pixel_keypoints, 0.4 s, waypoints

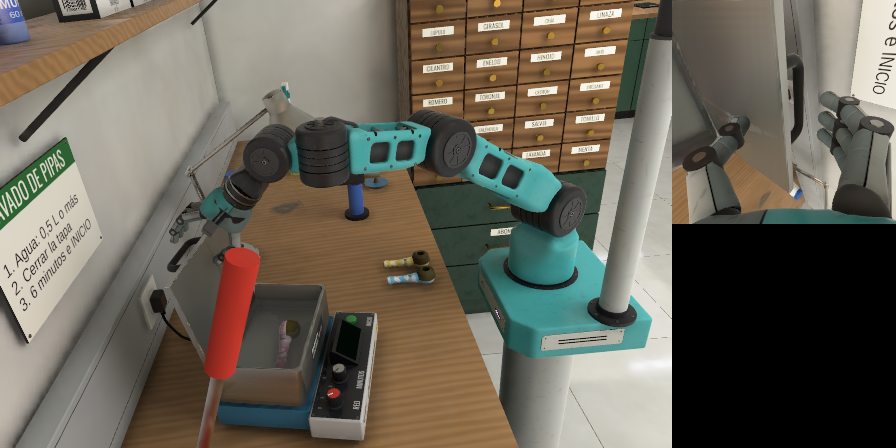R -233 35 884, -61 63 48, -78 -60 -20, 62, tips 0 -39 122, 19 38 123, 0 38 123, -19 38 123. Camera 740, -9 -87 -48

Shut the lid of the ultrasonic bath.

R411487513395575512353531510t500500500i500499500m500500500r500500500
